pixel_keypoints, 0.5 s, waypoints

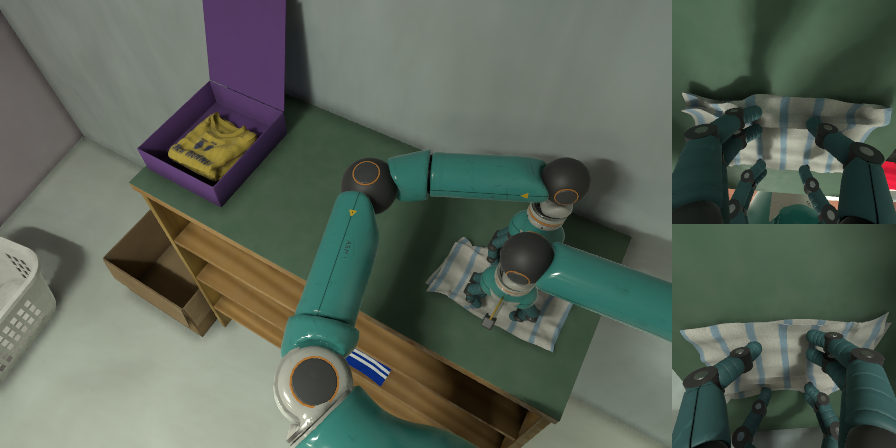R 289 147 938, 10 43 90, -85 -44 30, 49, tips 0 -33 145, 12 32 147, -12 32 146. L 336 81 979, -5 62 78, 84 45 -31, 48, tips 0 34 146, 12 -32 147, -12 -32 147. Base. Camera 1758, -6 -55 -83

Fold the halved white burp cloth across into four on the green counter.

R671593510678640508639610510t500500500i500501500m500501500 L698509509695581507657553509t500500500i500500500m500500500 B500500500
